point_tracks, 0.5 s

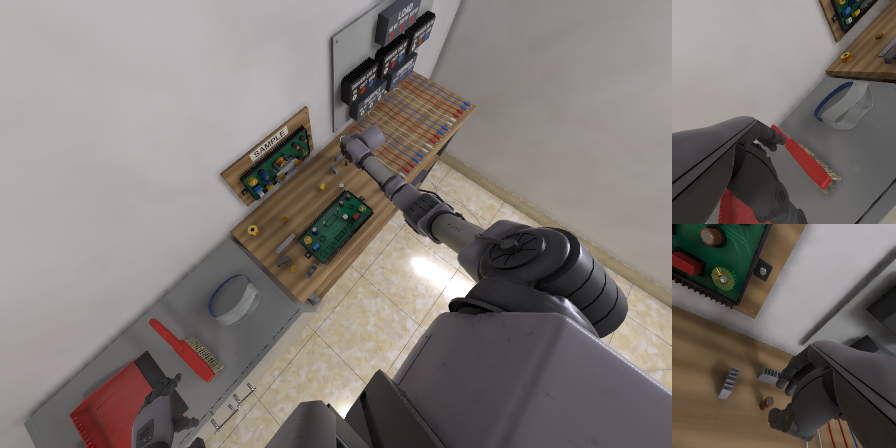R 51 -285 952, 0 37 93, -47 -82 32, 26, tips 15 27 124, 22 68 125, 5 67 125, -11 40 66, -27 38 60. L -385 448 567, -9 37 92, 63 74 -24, 96, tips 15 12 123, 26 -105 124, 5 -106 125, -16 -106 122, -40 -102 103. Base. Camera 1666, 0 -36 -93
0: (348.8, 135.1, 0.840)
1: (349.7, 159.8, 0.945)
2: (344.5, 152.0, 0.959)
3: (0.015, 0.027, 0.124)
4: (0.022, 0.068, 0.125)
5: (0.005, 0.067, 0.125)
6: (-0.011, 0.040, 0.066)
7: (-0.027, 0.038, 0.060)
10: (151.0, 421.2, 0.456)
11: (193.6, 422.0, 0.553)
12: (172.3, 379.3, 0.581)
13: (0.015, 0.012, 0.123)
14: (0.026, -0.105, 0.124)
15: (0.005, -0.106, 0.125)
16: (-0.016, -0.106, 0.122)
17: (-0.040, -0.102, 0.103)
base: (0.000, 0.000, 0.000)

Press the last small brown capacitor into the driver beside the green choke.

0: (348.4, 135.8, 0.851)
1: (349.4, 160.0, 0.956)
2: (344.3, 152.3, 0.970)
4: (0.022, 0.067, 0.125)
6: (-0.012, 0.040, 0.066)
10: (150.8, 421.5, 0.456)
11: (193.5, 422.4, 0.553)
12: (172.3, 379.6, 0.581)
